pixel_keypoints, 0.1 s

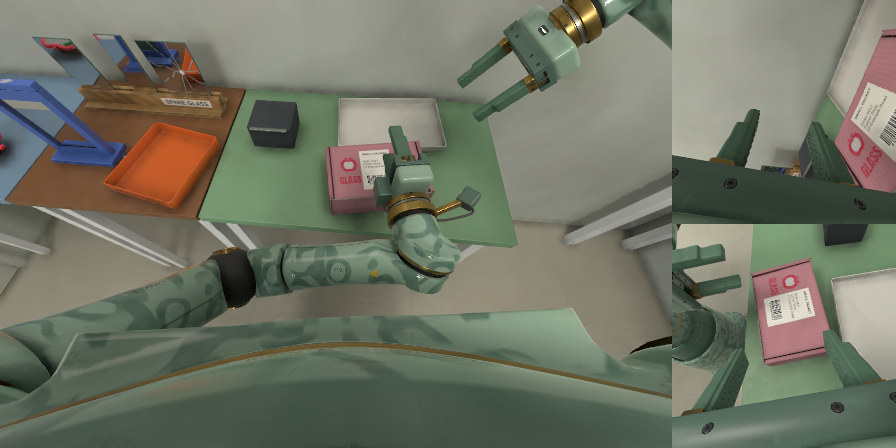R 242 -225 429, -64 39 66, -8 -89 44, 78. L 99 -135 429, -8 -86 50, 0 50 87, 50. Base. Camera 556, 0 -43 -90

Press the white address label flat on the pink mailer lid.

done
